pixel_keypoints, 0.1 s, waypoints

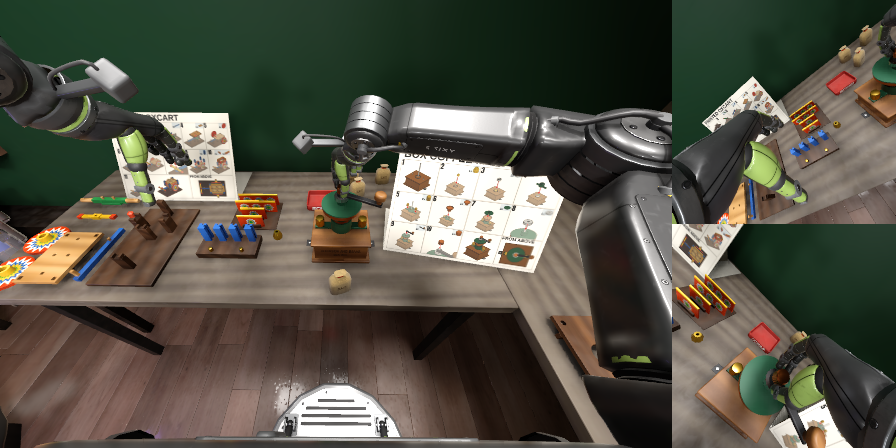R 15 -88 551, 0 69 73, -19 -71 67, 23, tips 16 27 124, 24 65 125, 5 64 125, -10 41 58, -22 40 52. L -296 -82 394, 0 69 73, 0 73 -69, 96, tips 15 12 123, 21 -106 124, 4 -106 125, -13 -107 122, -28 -104 102. Base. Head 0 47. Camera 558, 0 -69 -73

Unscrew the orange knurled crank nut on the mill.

R506375501504454496505436506t500498500i500502500m500502500r500500500l500500500 L285320500313461501348403500 B500500500 E498499
